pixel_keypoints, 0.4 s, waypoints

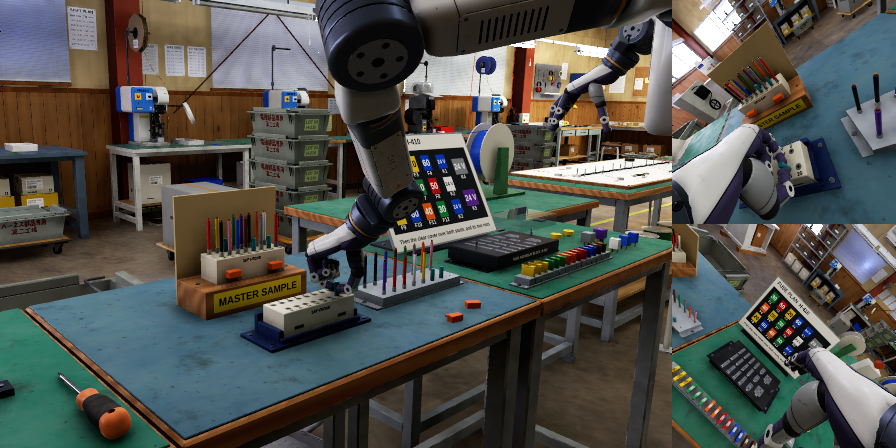R 546 -219 1364, -2 98 20, -80 -13 58, 96, tips 15 -12 123, 21 106 124, 4 106 125, -13 107 122, -28 104 102. L -2 117 1007, -4 97 26, 83 18 -53, 0, tips 17 -37 106, 19 -55 108, 6 -45 63, -10 -44 56, -22 -42 51. Base. Camera 372, 2 -98 -20

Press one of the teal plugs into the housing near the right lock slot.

R746271500 L501497499504604498491598501t500506500i500495500m500500500r500501500l500500500 B500500500
